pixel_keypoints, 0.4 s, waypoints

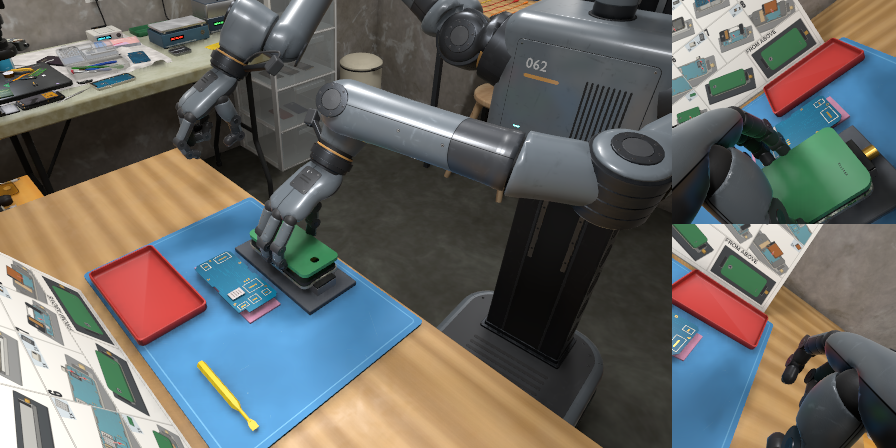R -217 -128 864, 1 79 61, -83 34 -43, 30, tips 17 15 108, 27 78 109, 6 44 75, -13 40 67. L -70 25 783, -5 76 65, 73 -41 54, 66, tips 17 -7 124, 27 -90 125, 6 -90 124, -16 -90 121. Camera 1355, -1 -79 -61

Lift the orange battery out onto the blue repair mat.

R364292500390384501361397499t500500500i500500500m500500500r500501500 L455424486473504483438532493t502476498i499513500m500508500r500505500
